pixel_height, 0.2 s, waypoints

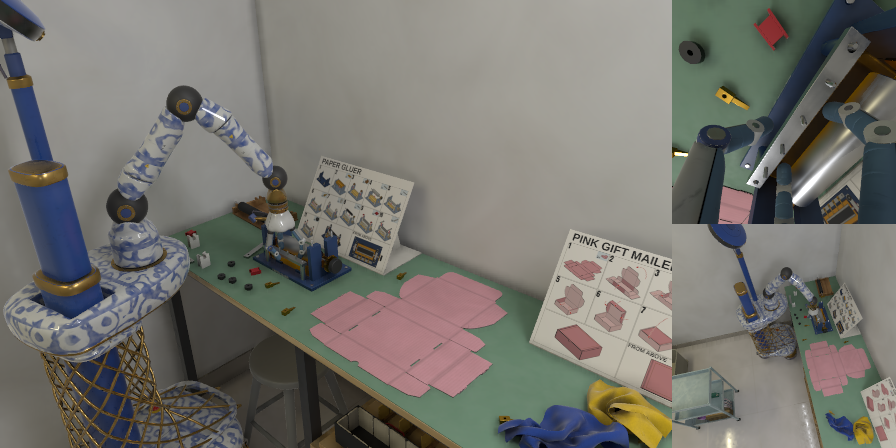R -210 839 1582, 1 100 1, 73 -1 68, 69, tips 0 -21 147, 46 26 147, -46 27 147. Base. Camera 915, -2 43 90, 100 6 0

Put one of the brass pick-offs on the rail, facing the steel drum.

R282249089500499500494t500492500i491495500m510494500
